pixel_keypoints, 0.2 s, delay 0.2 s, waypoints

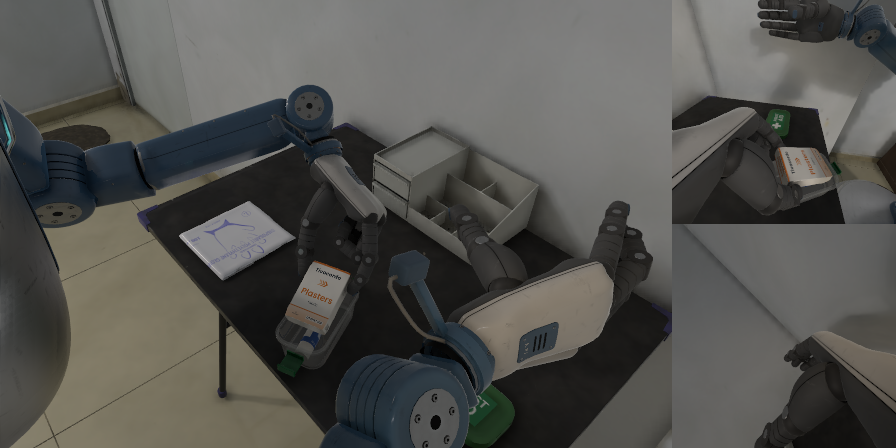R 219 -5 574, 20 -57 80, 97 3 -22, 136, tips 21 -15 175, 30 148 177, 6 149 178, -18 150 173, -40 147 146. L -9 83 861, -28 95 9, -89 -30 34, 43, tips 21 -22 177, 22 -110 178, 9 -64 89, -15 -60 80, -31 -60 72. Camera 1454, 0 -76 -65

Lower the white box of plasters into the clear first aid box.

R712601500 L512487520480584513506597520t501490499i501510499m500500500r500500500l501500500
